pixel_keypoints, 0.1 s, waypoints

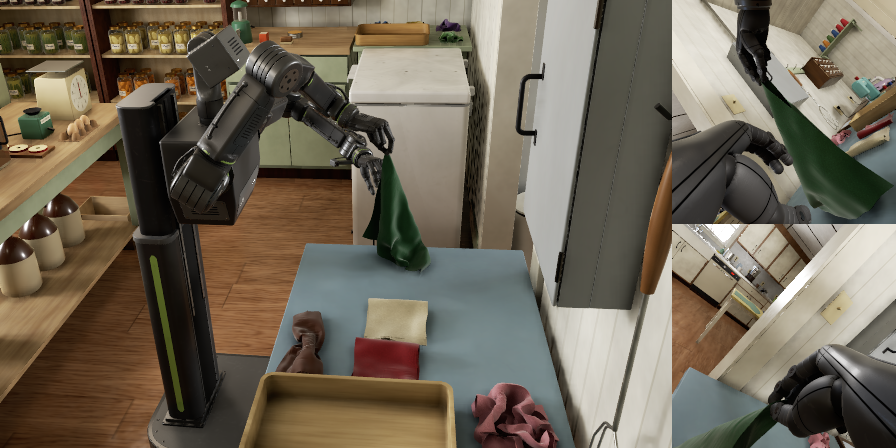R 128 -185 1649, 42 87 25, 79 -21 -58, 0, tips 13 38 102, 19 45 105, 4 44 104, -8 36 47, -19 35 43. L 112 -104 1841, 26 92 -29, -28 36 89, 40, tips 12 -13 104, 20 -65 105, 5 -65 106, -9 -34 55, -18 -33 50. Base. Camera 1675, -3 -88 -47

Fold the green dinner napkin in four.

R530325500546391500552388500t501504498i500497499m501499499r500500500l501500500 L525393503533453496542440503t500499500i500500500m500500500r500500499l501500499 B501500500
